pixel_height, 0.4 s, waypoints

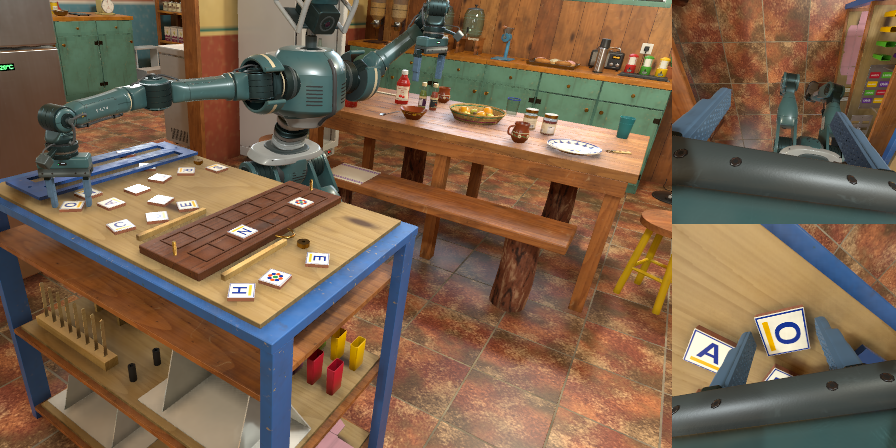R -621 528 1129, 0 100 0, -97 0 -23, 66. L 315 247 1659, 0 100 0, -73 0 -68, 110. Base. Camera 557, 3 43 90, 100 -7 0

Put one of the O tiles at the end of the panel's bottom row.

R071201029500500499474 L426075310 B500500500
